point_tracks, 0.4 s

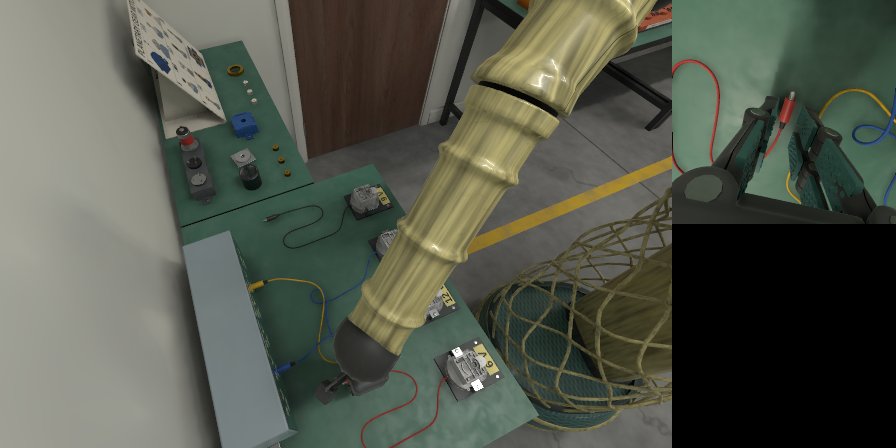R 42 283 628, 1 54 84, -35 -78 51, 22. Camera 720, -2 -55 -84
0: (360.9, 361.4, 0.528)
1: (361.8, 385.5, 0.618)
2: (353.1, 362.6, 0.639)

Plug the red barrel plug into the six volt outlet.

0: (362.4, 362.7, 0.547)
1: (363.2, 386.0, 0.636)
2: (354.7, 363.6, 0.658)
